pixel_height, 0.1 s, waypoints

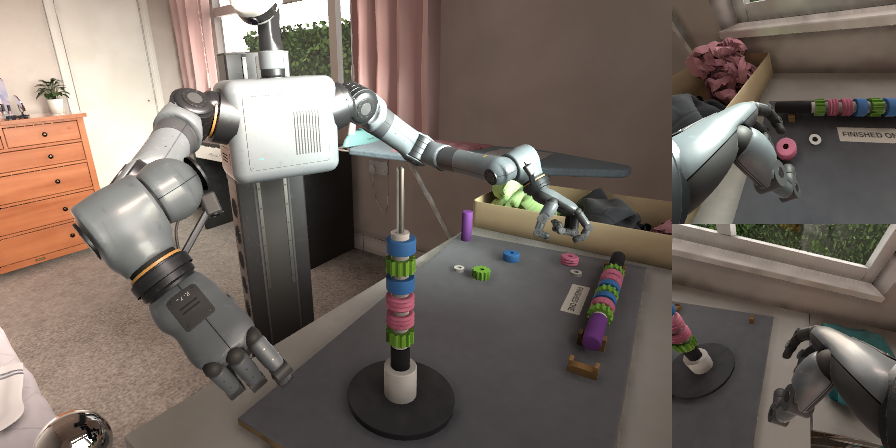R -101 317 405, 28 91 32, 60 9 -80, 30, tips 17 14 108, 27 78 109, 6 44 74, -13 40 67. L 521 422 965, -17 89 -43, -97 -9 21, 30, tips 17 -15 108, 27 -78 109, 6 -44 75, -13 -41 67. Base. Camera 489, -2 34 94, 100 5 0

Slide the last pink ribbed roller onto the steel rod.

R259367173500500500501t500499500i499500499m500501500r500500500 L562244057501501500499t500500499i500501500m500500500r500500500 B500500500
